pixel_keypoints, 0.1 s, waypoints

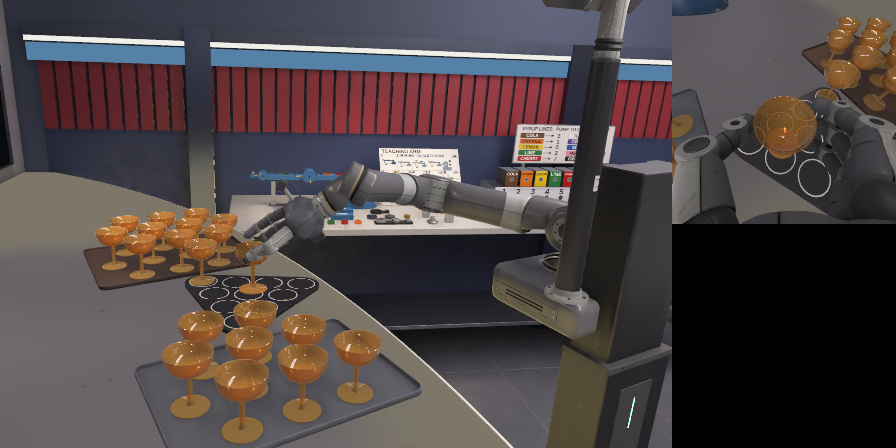R -185 56 1252, -83 52 18, 3 -28 96, 78, tips 0 -50 176, 30 45 178, 0 51 178, -30 44 178. Base. Camera 575, 3 -96 -29

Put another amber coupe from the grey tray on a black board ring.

R445497513399542532410526518t500504500i500500500m500494500r500501500 B499500500
